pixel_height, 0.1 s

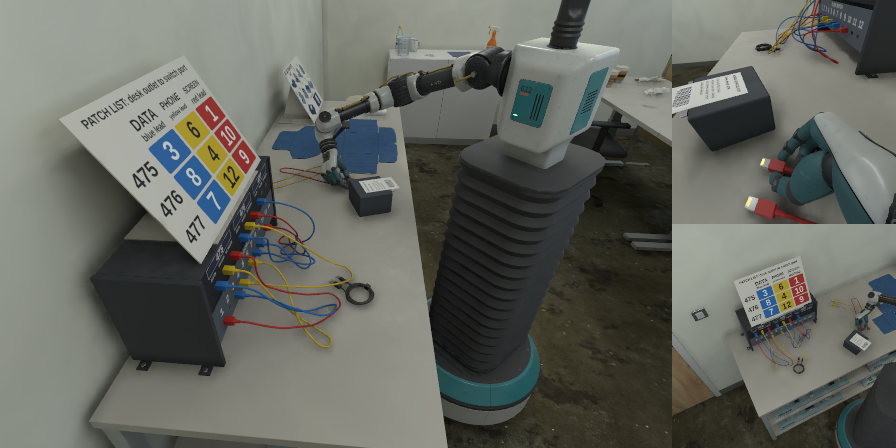R 37 667 1178, 58 77 -27, -41 -1 -91, 7, tips 15 31 124, 16 62 124, 7 43 73, -10 40 65, -21 39 59. Base. Camera 683, 0 58 81, 100 0 0

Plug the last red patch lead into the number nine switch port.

R346184011500500500498t500502501i500499501m500500500r499500500l500500501 B500500500
